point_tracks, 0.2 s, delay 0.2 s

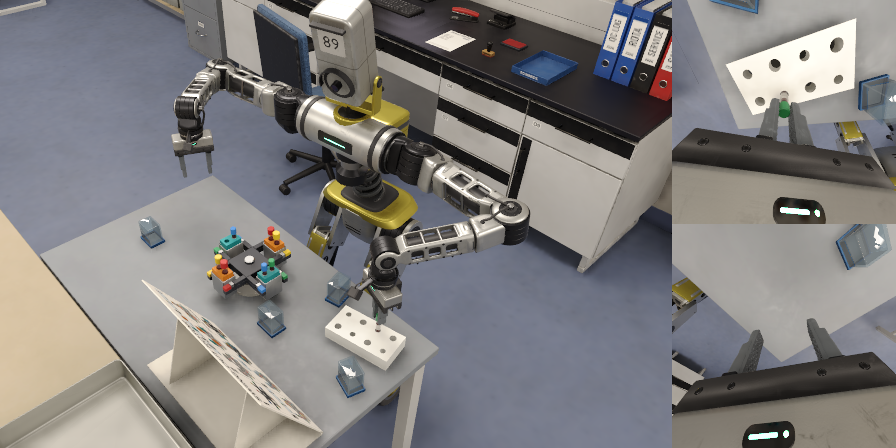R -410 -158 1781, -2 77 64, -95 18 -24, 62. L 106 224 1468, -2 77 64, -42 -59 69, 15. Base. Camera 1202, 2 -77 -64
0: (190.7, 134.6, 1.704)
1: (210.2, 167.3, 1.791)
2: (182.2, 171.8, 1.771)
10: (381.6, 280.3, 1.391)
11: (375.0, 310.1, 1.480)
12: (381.7, 320.0, 1.456)
base: (0.000, 0.000, 0.000)

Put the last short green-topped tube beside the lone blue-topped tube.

0: (190.7, 134.5, 1.704)
1: (210.2, 167.3, 1.791)
2: (182.2, 171.7, 1.771)
10: (376.0, 259.0, 1.361)
11: (370.0, 291.3, 1.449)
12: (375.9, 300.0, 1.428)
